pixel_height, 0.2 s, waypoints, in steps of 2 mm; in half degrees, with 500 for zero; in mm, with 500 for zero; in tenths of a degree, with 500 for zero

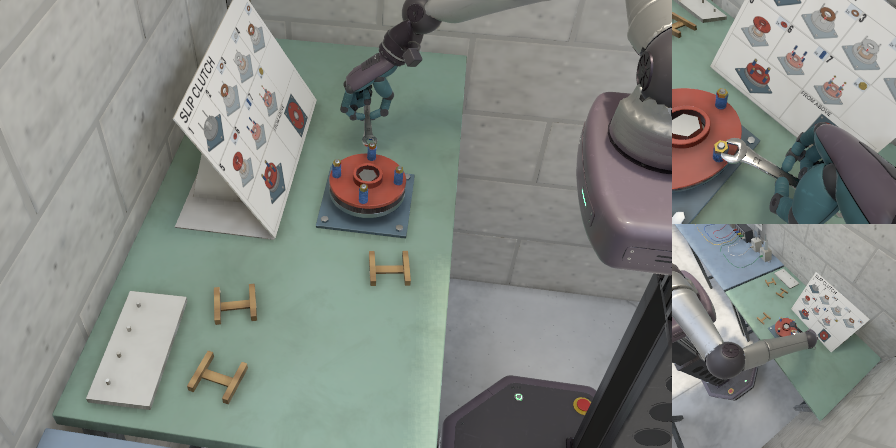R 59 927 1155, 8 99 -15, -100 8 -2, 2, tips 18 34 107, 18 57 108, 6 45 62, -10 43 56, -22 42 51. Base. Camera 1875, 0 73 69, 100 0 0

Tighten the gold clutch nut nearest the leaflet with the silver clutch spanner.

R366119474500500500498t499507497i501494496m500500500r500500500l501500501 B500500500
